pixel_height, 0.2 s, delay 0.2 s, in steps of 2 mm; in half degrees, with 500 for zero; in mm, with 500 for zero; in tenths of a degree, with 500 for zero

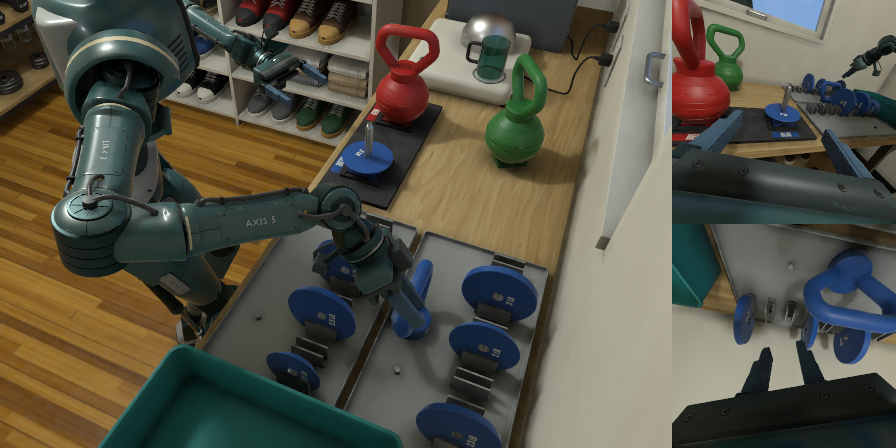R 119 694 482, 58 76 -29, 12 28 95, 34. L -73 740 1141, 73 11 -67, -67 1 -74, 110. Base. Camera 1712, 0 72 69, 100 0 0

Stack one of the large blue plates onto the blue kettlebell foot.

R432361508524524513500 L304089486 B500500500
